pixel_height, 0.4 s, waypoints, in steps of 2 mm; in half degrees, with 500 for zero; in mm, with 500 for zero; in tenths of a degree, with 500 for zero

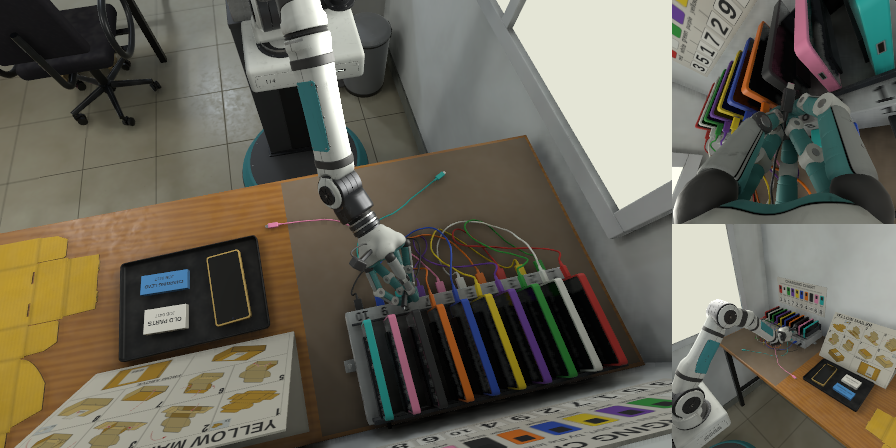R 135 683 139, 55 34 -76, -5 92 38, 4, tips 0 -9 150, 21 -6 145, 9 -5 147, 6 8 148, -3 2 148. Base. Camera 1599, -2 92 39, 100 2 0

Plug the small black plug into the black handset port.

R410288457508487496496t500513493i497500499m486498496r499485495l511500495 B500500500
